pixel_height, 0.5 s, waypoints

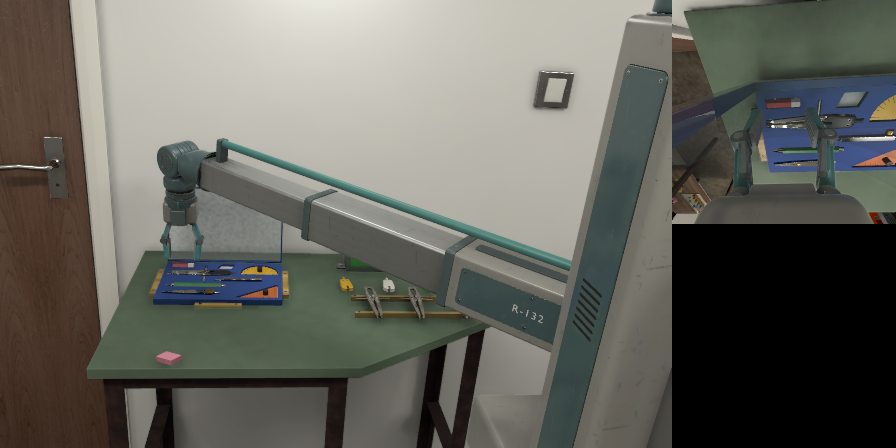R -317 579 1247, -2 100 7, 100 1 8, 54. Camera 630, 2 36 93, 100 -6 0

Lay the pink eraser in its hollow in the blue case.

R173288062495548502490
